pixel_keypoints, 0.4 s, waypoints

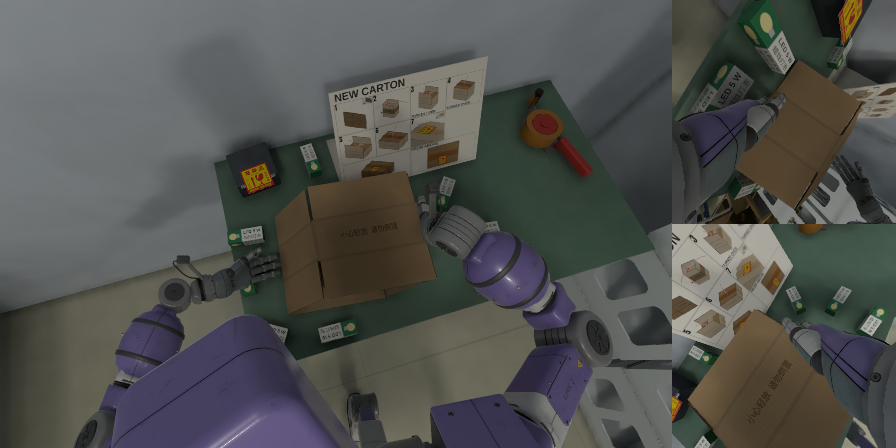R 132 -4 829, -73 8 68, 67 -17 73, 28, tips 55 104 74, 27 143 96, 5 149 106, -16 143 100. L -158 107 895, 97 -15 -20, -19 11 -98, 30, tips 55 -104 75, 27 -143 96, 4 -154 101, -17 -144 98. Base. Camera 987, 0 -35 -94

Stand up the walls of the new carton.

R593490495540498498551494492t501500500i500500500m495495504r497494505 L392576503433569505439563497t501500499i500500500m495504505r497495493 B500500500
